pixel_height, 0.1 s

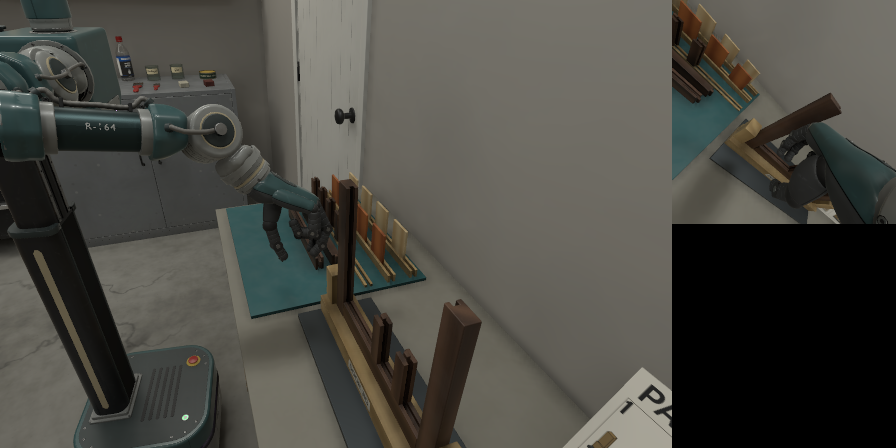R -57 360 531, 9 98 -18, 94 -2 35, 33, tips 15 22 124, 24 71 125, 6 71 126, -10 40 66, -21 39 60. Base. Camera 571, 1 51 86, 100 -1 0

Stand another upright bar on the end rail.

R294233205503501502501t500500500i500500500m500500500r500500500l500500500 B500500500
